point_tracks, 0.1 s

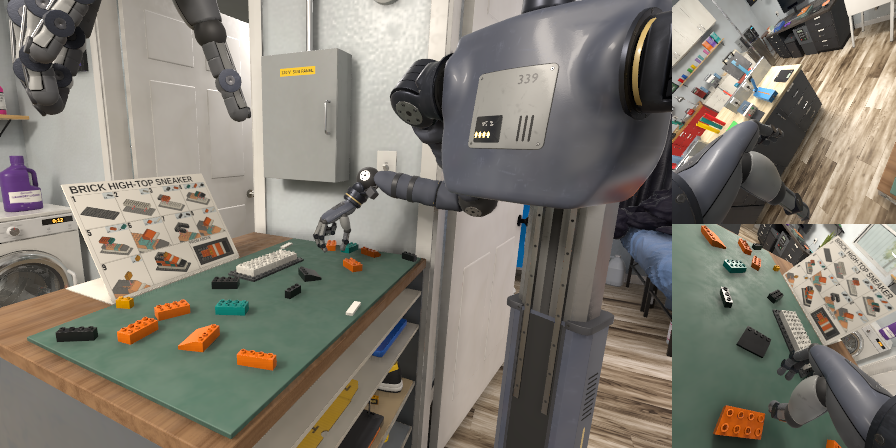R -7 66 1120, -2 98 22, -98 3 -20, 39, tips 15 20 125, 24 73 126, 6 74 125, -10 41 66, -22 39 60. L -125 -86 263, -2 98 21, 84 -10 54, 96, tips 15 12 123, 21 -106 124, 4 -106 125, -13 -107 122, -28 -104 102. Base. Camera 371, 2 -98 -21
0: (333.3, 205.2, 1.094)
1: (342.4, 245.2, 1.126)
2: (322.7, 245.9, 1.114)
3: (0.015, 0.020, 0.125)
4: (0.024, 0.073, 0.126)
5: (0.006, 0.074, 0.125)
6: (-0.010, 0.041, 0.066)
7: (-0.022, 0.039, 0.060)
10: (137.6, -102.4, 0.238)
11: (235.9, 104.4, 0.294)
12: (49.4, 91.9, 0.232)
13: (0.015, 0.012, 0.123)
14: (0.021, -0.106, 0.124)
15: (0.004, -0.106, 0.125)
16: (-0.013, -0.107, 0.122)
17: (-0.028, -0.104, 0.102)
base: (0.000, 0.000, 0.000)

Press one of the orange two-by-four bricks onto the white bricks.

0: (347.2, 208.9, 1.092)
1: (355.3, 248.4, 1.128)
2: (336.8, 250.2, 1.106)
3: (0.015, 0.020, 0.124)
6: (-0.010, 0.041, 0.065)
7: (-0.021, 0.039, 0.060)
10: (137.2, -101.9, 0.238)
11: (235.5, 104.8, 0.294)
12: (48.9, 92.3, 0.232)
